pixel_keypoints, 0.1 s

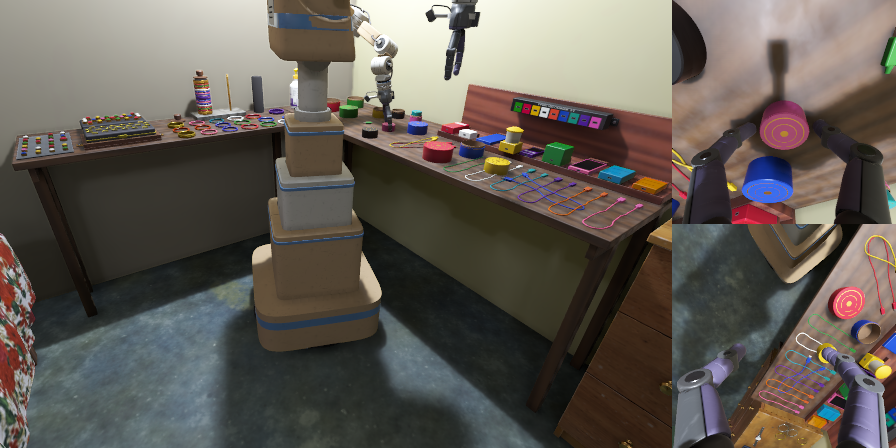R 299 -390 937, -2 87 49, 45 -43 78, 89, tips 0 -53 146, 0 53 146. L 223 -421 1554, 18 85 49, -3 -49 87, 66, tips 0 42 146, 0 -41 146. Base. Camera 1142, 3 -87 -49

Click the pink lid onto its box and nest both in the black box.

R624192500610275496619269503t500500500i500500500 L548308500549347504553356497t500501500i500500500 B500500500
